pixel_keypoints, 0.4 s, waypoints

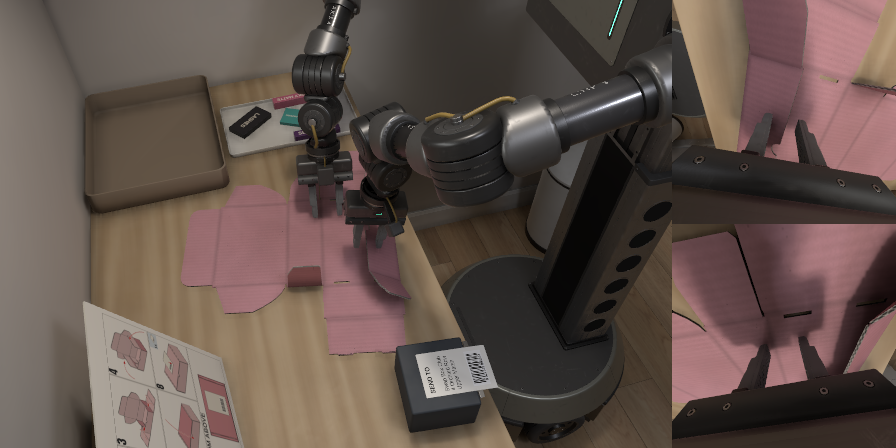R -19 -30 1283, 5 87 48, 99 -9 6, 40. L 63 33 1193, -10 65 75, -99 -2 -12, 33. Camera 1770, -3 -65 -76

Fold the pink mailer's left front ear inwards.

R487403506475483506506478506 L538475517514535515544536516
